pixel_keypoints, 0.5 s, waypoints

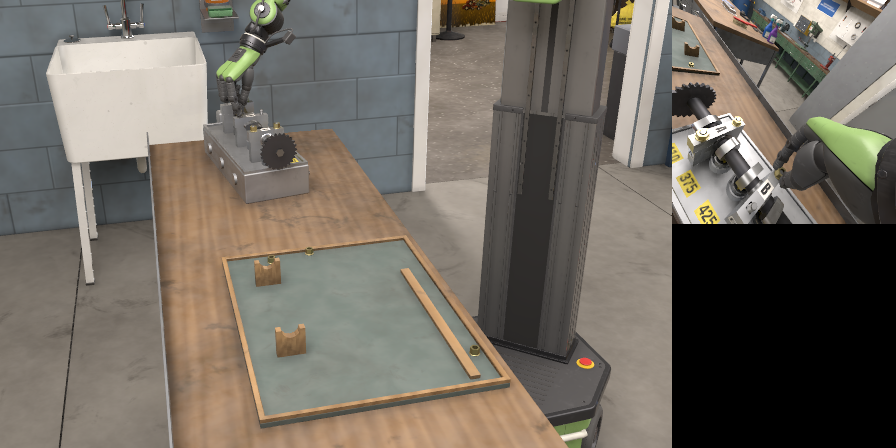R -223 -265 1828, 1 91 42, -73 29 -62, 0, tips 6 39 125, 24 54 126, 7 44 70, -11 42 62. Base. Camera 1562, -1 -90 -43

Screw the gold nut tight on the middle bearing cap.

R400251500407326500400329500t510505497i495496497m500500500r500500500 B500500500
